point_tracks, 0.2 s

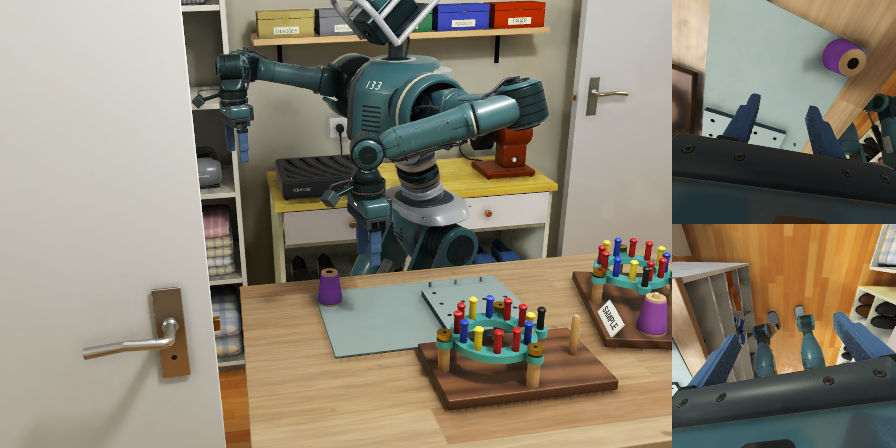R -247 -181 1700, 3 93 36, -40 -32 86, 110. L 65 58 1334, 4 93 36, -31 -33 89, 55. Base. Camera 673, -3 -93 -36
0: (232.7, 103.0, 1.657)
1: (243.8, 156.7, 1.644)
2: (229.7, 145.0, 1.756)
10: (366.5, 194.9, 1.291)
11: (361.2, 245.8, 1.368)
12: (374.7, 259.8, 1.301)
base: (0.000, 0.000, 0.000)

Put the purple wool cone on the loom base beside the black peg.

10: (351.2, 193.6, 1.314)
11: (346.1, 243.8, 1.390)
12: (358.9, 257.5, 1.324)
